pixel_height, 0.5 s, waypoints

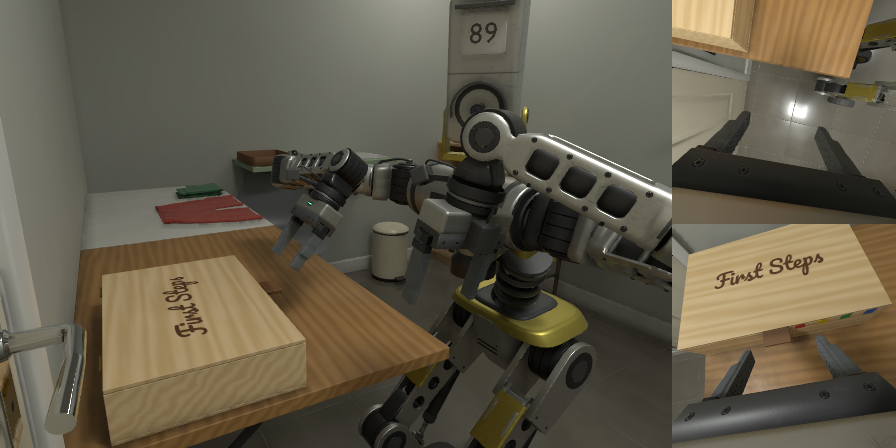R -92 287 800, -56 77 -29, -46 0 89, 86. L 141 242 537, -20 97 9, 89 14 44, 90. Base. Camera 423, 0 27 96, 100 -1 0

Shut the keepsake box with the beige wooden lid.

R294236163510500481504 L440290182500500502500
